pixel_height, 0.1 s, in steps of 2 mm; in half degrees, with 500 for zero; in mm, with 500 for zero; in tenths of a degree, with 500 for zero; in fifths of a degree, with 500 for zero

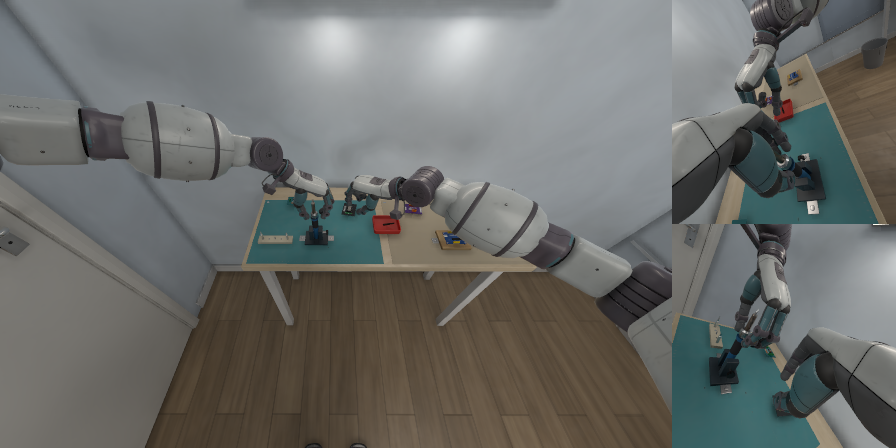R 65 534 551, -26 94 22, -72 -35 60, 11, tips 21 36 153, 23 80 155, 9 54 93. L -70 529 512, -1 100 -2, -96 -1 -28, 33, tips 21 -31 153, 34 -85 154, 9 -85 155. Base. Head 0 49. Camera 1443, 0 75 66, 100 0 0

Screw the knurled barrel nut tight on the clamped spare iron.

R354205455500500500501t500500500i499500500m500500499 L314213457501482500499t500500500i500499500m500500500
